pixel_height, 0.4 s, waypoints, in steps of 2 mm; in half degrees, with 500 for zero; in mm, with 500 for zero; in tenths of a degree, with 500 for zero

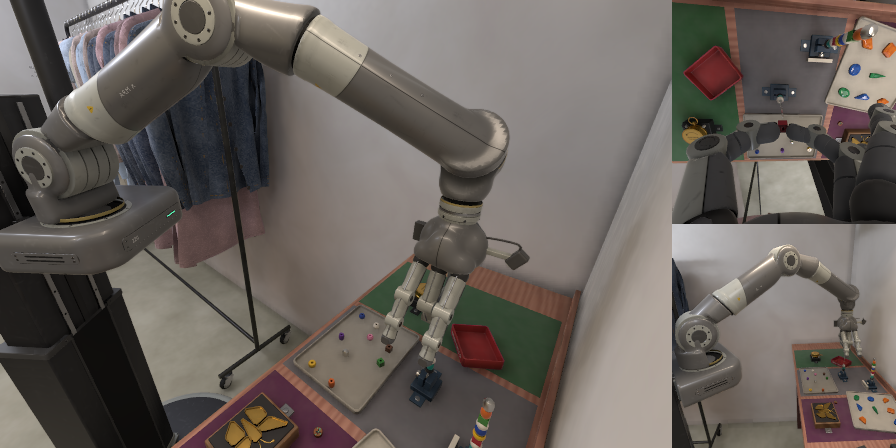R 176 364 416, -5 100 -6, -66 -7 -75, 7, tips 0 -17 158, 30 113 166, 0 13 160, -30 114 165. Base. Camera 1431, 0 42 91, 100 0 0

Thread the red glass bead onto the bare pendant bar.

R437314530500500500493t500502499i500500500m500498499r500500500 B500500500
